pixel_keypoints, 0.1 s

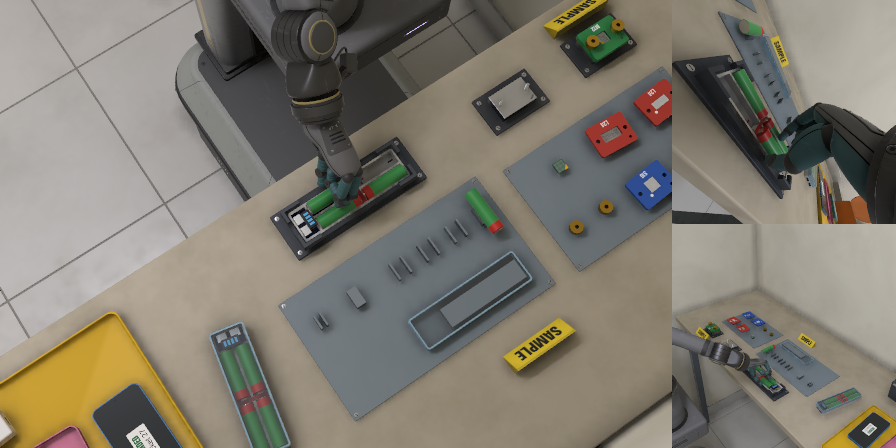R -6 -43 1257, -19 59 78, 55 73 -41, 15, tips 13 19 105, 13 57 104, 5 37 60. Base. Camera 1230, 0 -28 -96

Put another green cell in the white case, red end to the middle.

R514367491488436494504469494t500500500i499511502m500500502 B500500500
